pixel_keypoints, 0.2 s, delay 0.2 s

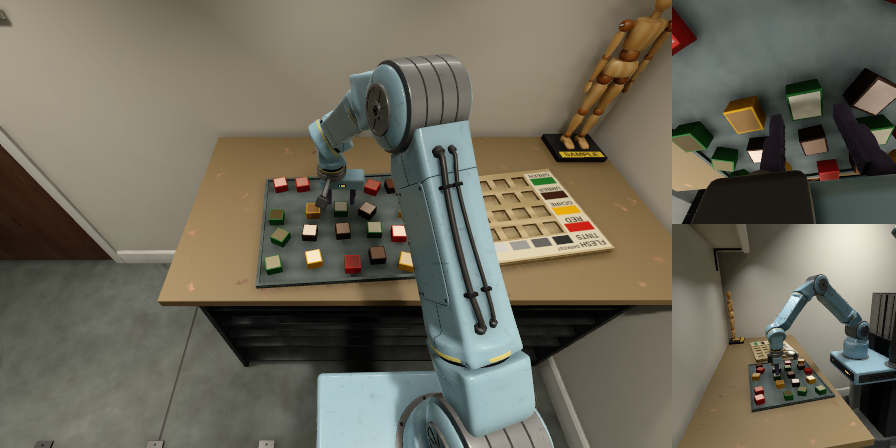R -11 -64 830, 0 63 78, 100 0 0, 46. Base. Camera 662, 0 -63 -78

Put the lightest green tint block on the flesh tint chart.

R495421526483472523509472523 B500500500
